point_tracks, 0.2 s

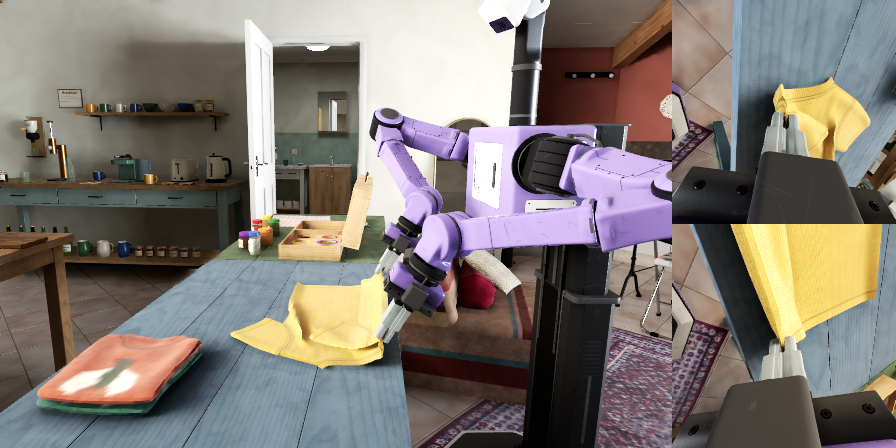R 121 123 1184, -50 84 20, -86 -51 -2, 4. L 88 195 805, -50 84 21, -86 -51 -2, 4. Base. Camera 1197, 0 -98 -19
0: (404.5, 231.5, 1.160)
1: (384.3, 271.7, 1.184)
2: (376.7, 267.2, 1.183)
10: (419.3, 277.1, 0.780)
11: (377.7, 327.8, 0.804)
12: (389.2, 334.5, 0.805)
base: (0.000, 0.000, 0.000)

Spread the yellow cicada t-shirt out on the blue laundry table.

0: (411.2, 237.8, 1.161)
1: (391.1, 277.8, 1.186)
2: (383.3, 273.3, 1.185)
10: (429.7, 286.3, 0.781)
11: (387.7, 336.7, 0.806)
12: (399.4, 343.5, 0.806)
